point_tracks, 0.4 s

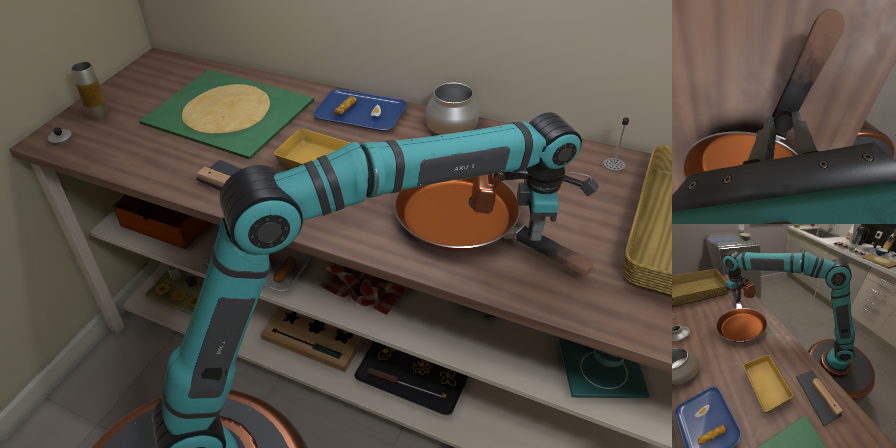R 412 11 1369, 7 73 68, -11 68 -72, 24. Camera 1034, -7 -74 -67
0: (542.4, 183.5, 1.288)
1: (533.2, 221.1, 1.385)
2: (535.5, 235.7, 1.354)

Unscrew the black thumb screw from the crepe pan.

0: (542.3, 183.0, 1.289)
1: (530.0, 219.7, 1.389)
2: (538.8, 237.1, 1.349)
